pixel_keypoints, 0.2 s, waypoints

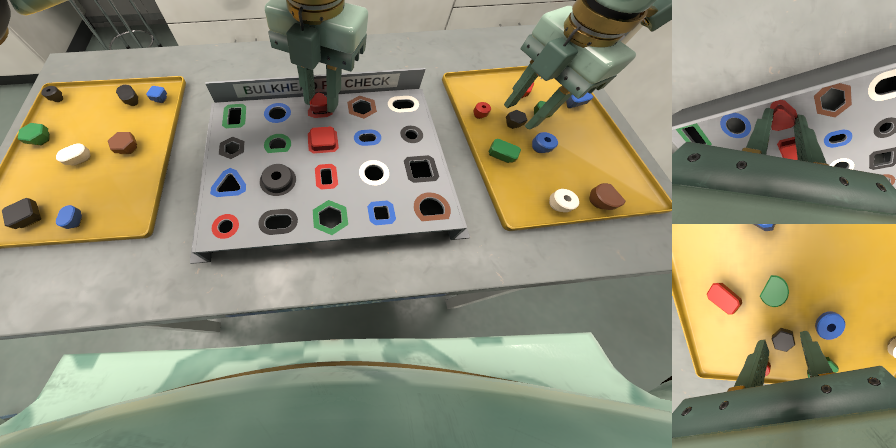R 310 -188 435, -1 40 92, 44 83 -35, 42. L -23 -192 403, 0 41 91, 91 38 -17, 29. Base. Head -2 66. Camera 358, 0 -41 -91

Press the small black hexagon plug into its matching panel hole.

R744224523671317517695354518 L480193535491323532479318520
